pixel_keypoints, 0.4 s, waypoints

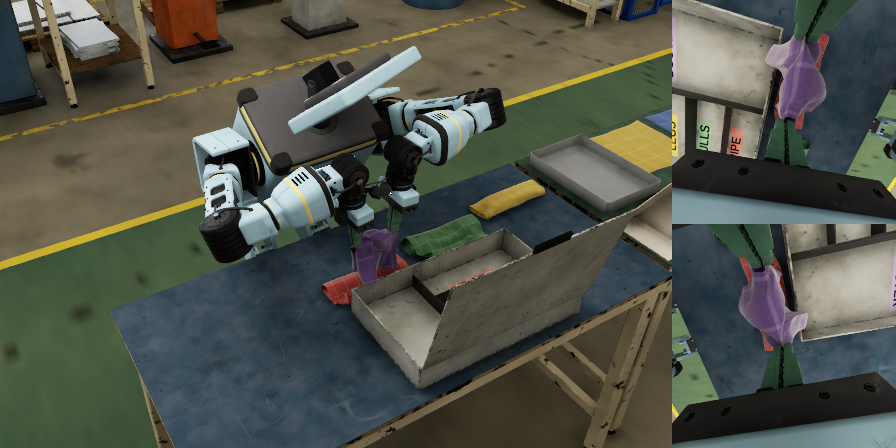R 49 41 1723, 9 76 64, 54 51 -67, 2. L 145 5 1772, -6 82 56, -52 -51 68, 2. Base. Camera 1272, -1 -80 -61

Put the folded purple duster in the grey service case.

R545558476542604480549616478 L591529474582582477586588480 B500500500
